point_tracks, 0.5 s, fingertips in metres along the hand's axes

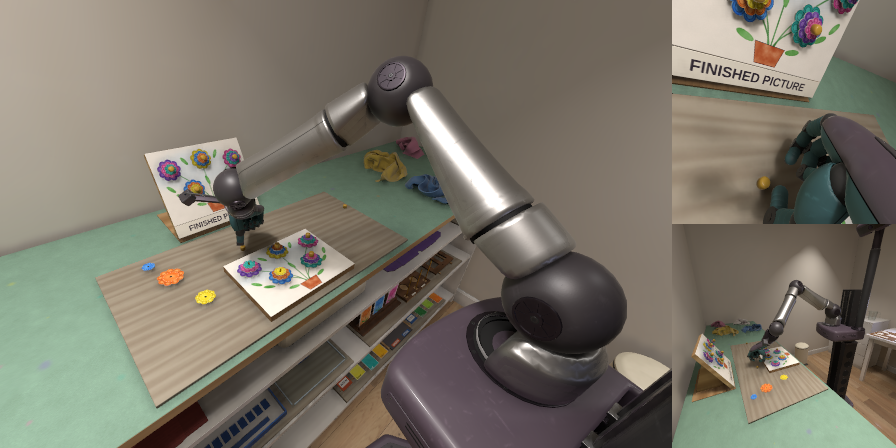R -245 37 798, -8 83 56, -11 -56 82, 13, tips 18 27 106, 17 67 108, 6 44 74, -10 40 66, -22 39 59. Base. Camera 542, 9 -83 -56
0: (238.0, 197.3, 0.731)
1: (241.4, 240.7, 0.785)
2: (243.1, 233.2, 0.812)
3 thumb: (0.018, 0.027, 0.106)
4 index: (0.017, 0.067, 0.108)
5 middle: (0.006, 0.044, 0.074)
6 ring: (-0.010, 0.040, 0.066)
7 little: (-0.022, 0.039, 0.059)
base: (0.000, 0.000, 0.000)

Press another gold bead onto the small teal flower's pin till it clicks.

0: (238.3, 205.3, 0.742)
1: (241.7, 247.6, 0.795)
2: (243.4, 240.0, 0.822)
7 little: (-0.021, 0.038, 0.059)
